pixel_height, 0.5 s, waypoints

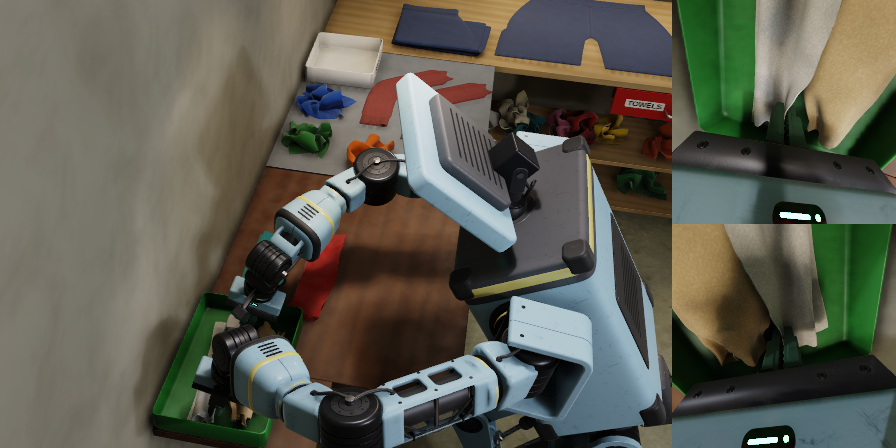R -158 1364 1190, -27 96 2, -94 -26 20, 3. L -200 1361 981, -26 96 7, 94 27 -19, 3. Base. Camera 1387, 2 67 75, 100 -3 0

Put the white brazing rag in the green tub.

R241326025500500496498 L211406026499500496498 B500500500
